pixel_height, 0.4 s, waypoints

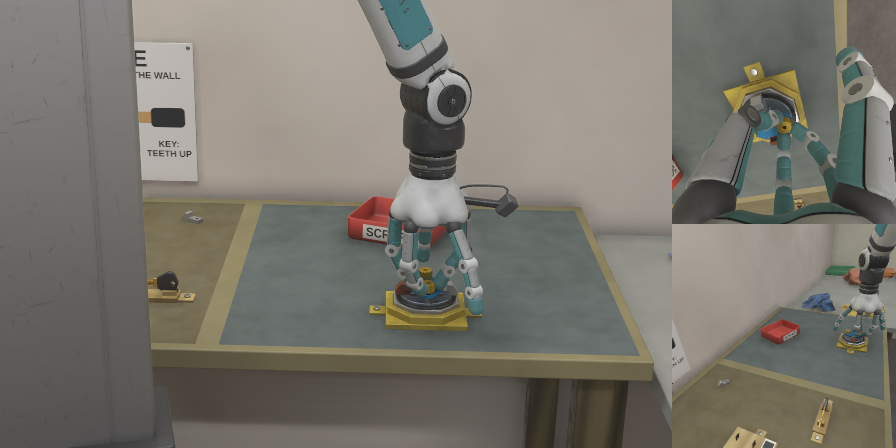R 125 589 1350, 0 100 0, -95 0 -30, 14, tips 0 -15 146, 89 -29 145, 9 12 146, -9 12 146, -89 -29 145. Camera 647, 0 35 94, 100 -1 0

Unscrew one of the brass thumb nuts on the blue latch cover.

R427279058500512500501t500499499i501500500m500501500r500501500l499500500
